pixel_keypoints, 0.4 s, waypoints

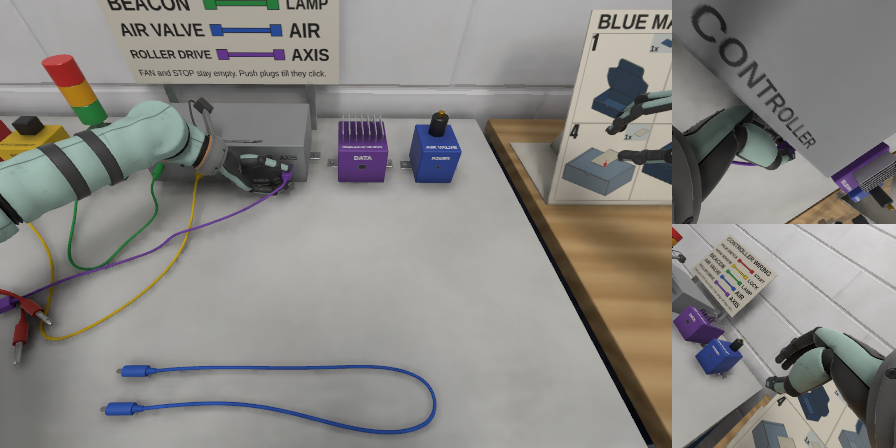R 354 -102 384, -28 7 96, -33 -94 -3, 22, tips 13 22 105, 18 56 105, 4 56 105. L -92 -96 571, 98 -10 19, 7 -66 -75, 7, tips 8 -31 103, 16 -50 105, 3 -51 105. Base. Head 0 34. Camera 408, 0 -66 -75

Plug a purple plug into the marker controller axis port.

R899308510789395507780353507t501500500i500500500m500500500 L381426501449408498449428505t500503500i500499500m500499500 B501500500 E500499
